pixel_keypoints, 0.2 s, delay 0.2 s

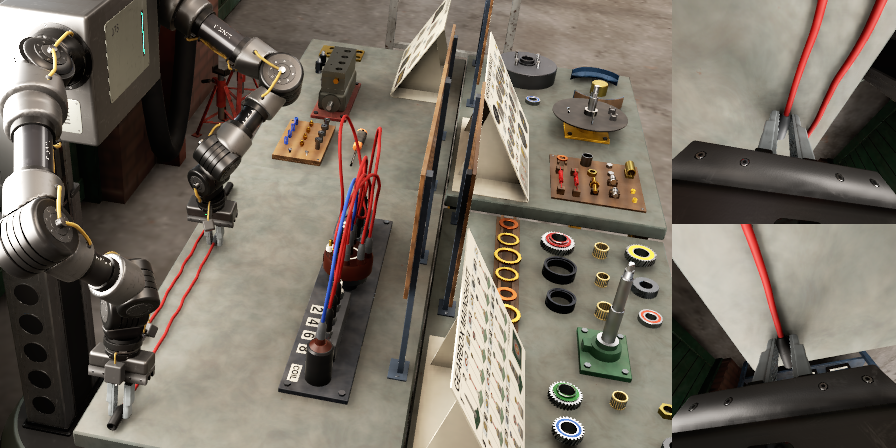R -404 348 1624, -12 94 31, 98 16 -12, 17. L -295 38 2113, -3 71 71, -98 -16 11, 15. Base. Camera 1219, 7 -84 -55

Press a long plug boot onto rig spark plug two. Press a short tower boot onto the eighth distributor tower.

R289658483289740490299743490 L382436494382497488390497489 B500500500
